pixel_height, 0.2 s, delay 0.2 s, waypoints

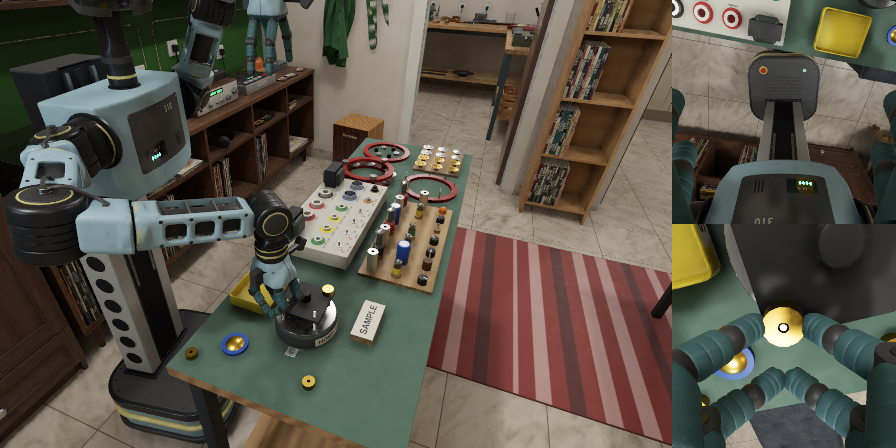R -105 578 558, 0 100 1, 82 0 -58, 18, tips 19 -17 131, 19 17 131, -19 7 127, -19 -6 128. L -129 170 852, 0 100 0, -19 0 -98, 112, tips 19 66 131, 19 -66 131, -19 -66 131, -19 66 131. Base. Camera 680, 2 56 83, 100 -3 0

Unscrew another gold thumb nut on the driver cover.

R277306103499469500510t500494500i500506500m500507501r500492501 L270060510 B500500500
